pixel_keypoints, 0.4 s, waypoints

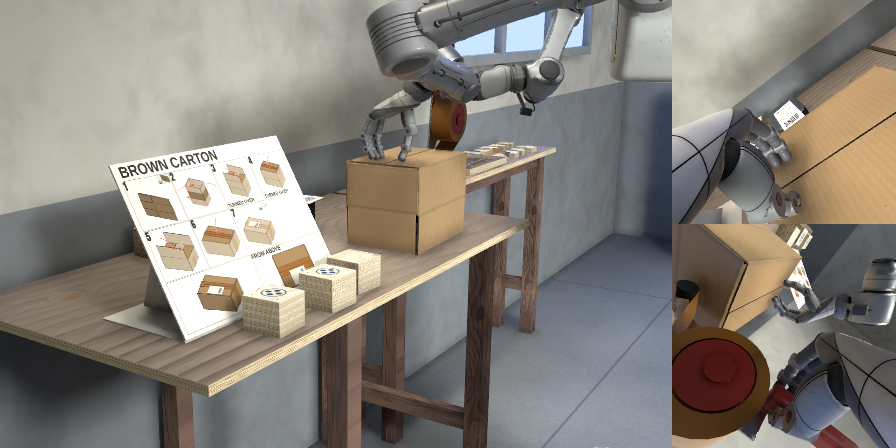R 264 -323 2003, -85 -12 51, -52 30 -80, 16, tips 16 32 134, 25 65 135, 6 64 135, -12 63 132. L 120 -151 1817, -1 97 25, 85 14 -50, 39, tips 15 -25 133, 24 -80 135, 6 -82 135, -11 -84 132. Base. Camera 485, 0 -97 -24

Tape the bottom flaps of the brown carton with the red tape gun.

R655298498609295495606298500t496528490i498485494m500492496r500493497 L556316501568401500541397502t499506501i500497501m500498501r500500500 B500500500
